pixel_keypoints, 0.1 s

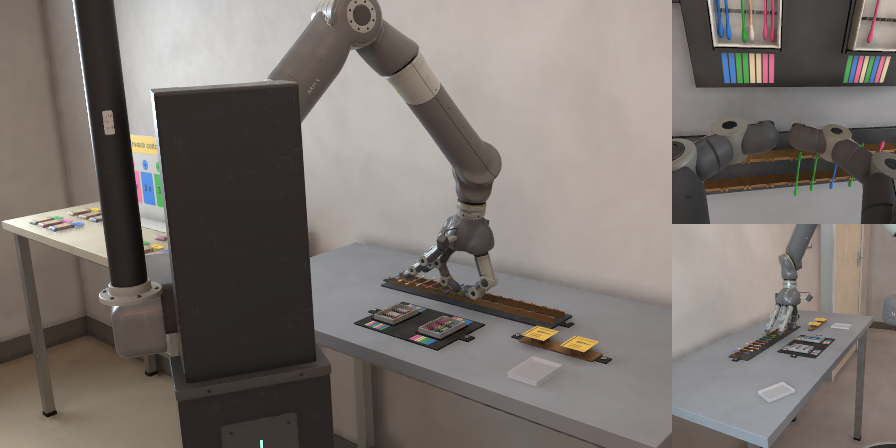R 264 145 1548, -6 94 34, -70 -28 66, 7, tips 0 -17 158, 30 121 160, 0 14 160, -30 120 161. Base. Camera 580, -5 -97 -24

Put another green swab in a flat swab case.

R639515524636594526623585527t500501500i500504497m500501500r500505496 B500500500
